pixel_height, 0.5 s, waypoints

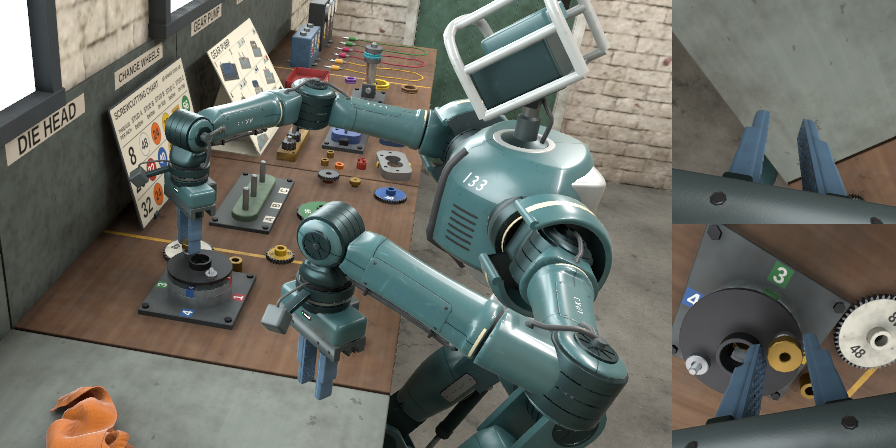R -199 667 1156, 0 100 -1, -56 1 83, 32. L 30 608 734, -1 100 -1, -62 1 79, 25. Base. Camera 760, 4 47 88, 100 -9 0

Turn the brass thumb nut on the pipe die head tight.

R188241092500500500470 L314379151 B500500500
